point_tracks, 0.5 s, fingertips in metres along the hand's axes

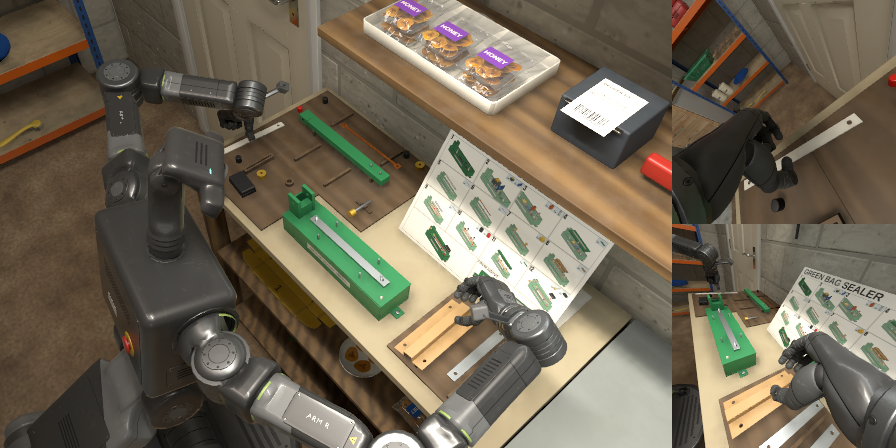R 241 160 1226, -46 37 81, 17 -86 48, 35, tips 15 22 124, 21 72 125, 4 72 125, -12 73 122, -28 74 109. L -248 -245 1709, 1 63 78, 59 63 -51, 17, tips 17 -25 106, 17 -70 108, 6 -44 74, -10 -40 66, -22 -39 59. Base. Camera 2000, 0 -63 -77
0: (501.9, 288.3, 1.129)
1: (458.9, 319.2, 1.213)
2: (461.0, 293.0, 1.240)
3 thumb: (0.015, 0.022, 0.124)
4 index: (0.021, 0.072, 0.125)
5 middle: (0.004, 0.072, 0.125)
6 ring: (-0.012, 0.073, 0.122)
7 little: (-0.028, 0.074, 0.109)
10: (236.8, 96.8, 1.615)
11: (246.2, 135.6, 1.699)
12: (239.1, 127.9, 1.718)
13 thumb: (0.017, -0.025, 0.106)
14 index: (0.017, -0.070, 0.108)
15 middle: (0.006, -0.044, 0.074)
16 ring: (-0.010, -0.040, 0.066)
17 little: (-0.022, -0.039, 0.059)
base: (0.000, 0.000, 0.000)

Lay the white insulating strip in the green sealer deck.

0: (501.9, 288.5, 1.129)
1: (458.9, 319.3, 1.213)
2: (461.0, 293.0, 1.240)
10: (237.2, 98.1, 1.617)
11: (246.6, 136.8, 1.701)
12: (239.5, 129.1, 1.720)
14 index: (0.017, -0.069, 0.107)
15 middle: (0.006, -0.044, 0.073)
17 little: (-0.021, -0.039, 0.059)
